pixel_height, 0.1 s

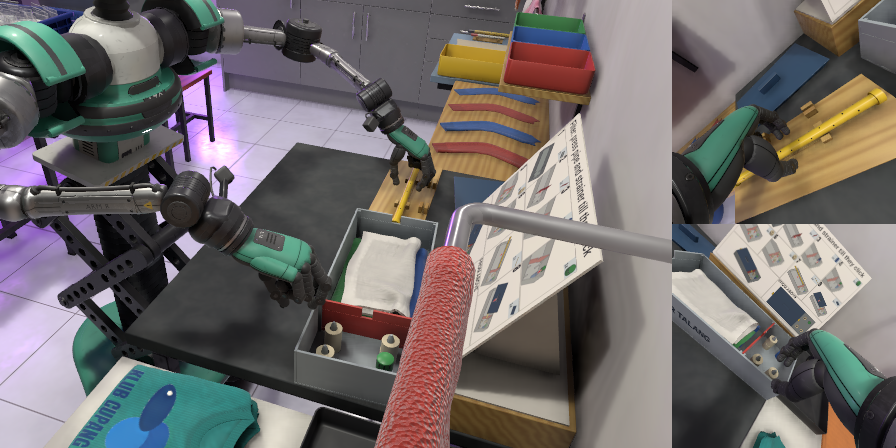R -32 532 577, 20 98 -1, 98 -20 -5, 28, tips 15 25 125, 23 68 125, 6 68 125, -10 40 66, -21 39 60. L 200 624 1091, 0 100 -1, -96 0 29, 40, tips 15 -19 124, 24 -74 125, 7 -74 125, -10 -40 66, -22 -39 59. Base. Camera 664, 3 57 82, 100 -4 0

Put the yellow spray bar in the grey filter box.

R297297132t499500499i500500500m500501500r500500500l500501500 L407184034500500500499t500500499i500500500m500500500r500500500l501500500 B500500500
